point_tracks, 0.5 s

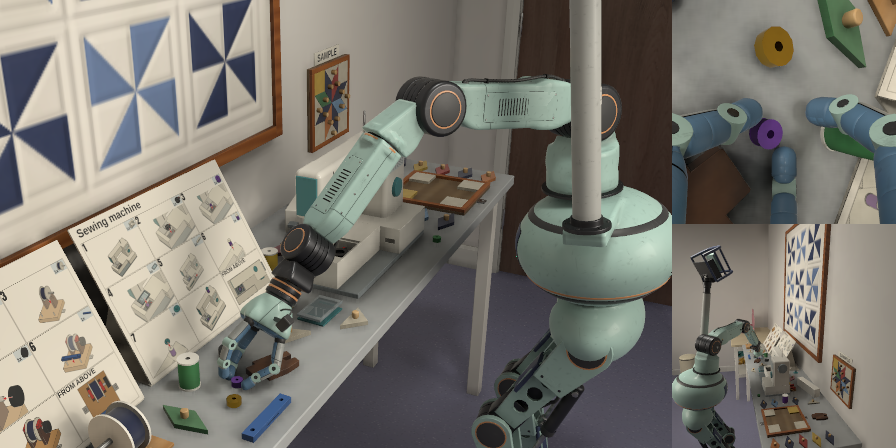R -174 259 1413, -49 85 -19, -87 -46 18, 34, tips 0 -25 146, 22 12 147, -22 13 147. Base. Camera 817, 0 -92 -39
0: (269.5, 313.2, 1.436)
1: (247.2, 381.7, 1.408)
2: (220.7, 366.0, 1.418)
3: (0.000, -0.025, 0.146)
4: (0.022, 0.012, 0.147)
5: (-0.022, 0.013, 0.147)
base: (0.000, 0.000, 0.000)

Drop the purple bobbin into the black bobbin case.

0: (269.5, 313.4, 1.436)
1: (244.6, 380.3, 1.409)
2: (223.3, 367.7, 1.417)
3: (0.000, -0.020, 0.147)
4: (0.017, 0.009, 0.147)
5: (-0.018, 0.010, 0.147)
